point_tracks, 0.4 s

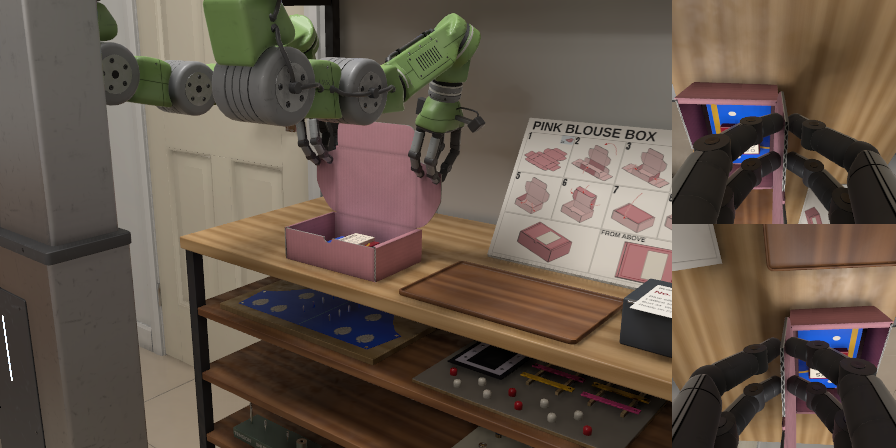R 182 -98 1426, -10 88 46, -68 28 -68, 1, tips 18 -8 147, 18 8 147, -18 9 147, -18 -8 147. L -23 -144 1593, 22 96 19, 61 -29 74, 1, tips 19 9 147, 18 -8 148, -18 -9 147, -18 8 147. Base. Camera 1266, -1 -96 -28
0: (440.5, 111.6, 1.371)
1: (433.7, 170.3, 1.433)
2: (427.3, 172.8, 1.419)
3: (0.018, -0.008, 0.147)
4: (0.018, 0.008, 0.147)
5: (-0.018, 0.009, 0.147)
6: (-0.018, -0.008, 0.147)
10: (311.3, 99.9, 1.570)
11: (327.2, 154.3, 1.601)
12: (321.2, 156.5, 1.586)
13: (0.019, 0.009, 0.147)
14: (0.018, -0.008, 0.148)
15: (-0.018, -0.009, 0.147)
16: (-0.018, 0.008, 0.147)
base: (0.000, 0.000, 0.000)

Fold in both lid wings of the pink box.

0: (434.1, 114.2, 1.358)
1: (430.3, 172.5, 1.423)
2: (422.7, 174.9, 1.412)
3: (0.018, 0.010, 0.137)
4: (0.018, -0.015, 0.134)
5: (-0.018, -0.017, 0.133)
6: (-0.018, 0.016, 0.133)
10: (305.8, 102.2, 1.556)
11: (323.2, 156.1, 1.593)
12: (318.5, 158.6, 1.576)
13: (0.019, -0.008, 0.137)
14: (0.018, 0.017, 0.133)
15: (-0.018, 0.015, 0.133)
16: (-0.018, -0.019, 0.132)
